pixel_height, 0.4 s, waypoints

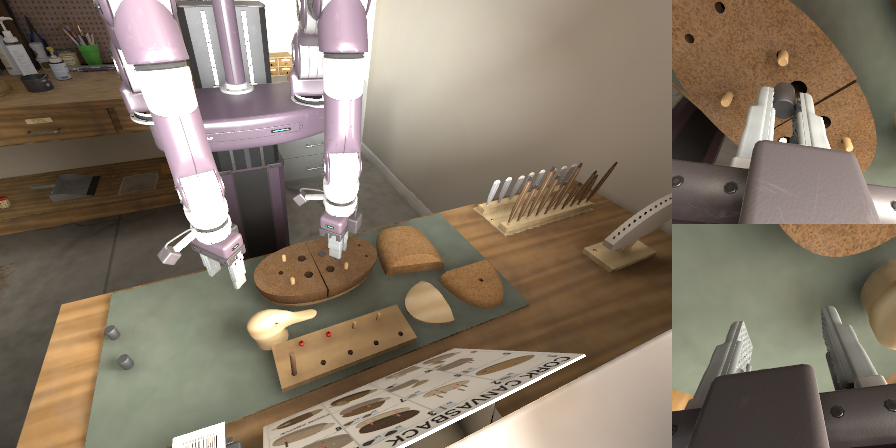R -215 522 428, 0 100 0, 89 0 -46, 60. L 25 518 511, 1 100 1, -43 1 -90, 19. Base. Camera 644, 3 65 76, 100 -4 0

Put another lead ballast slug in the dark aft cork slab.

L329255112499498500481 B500500500
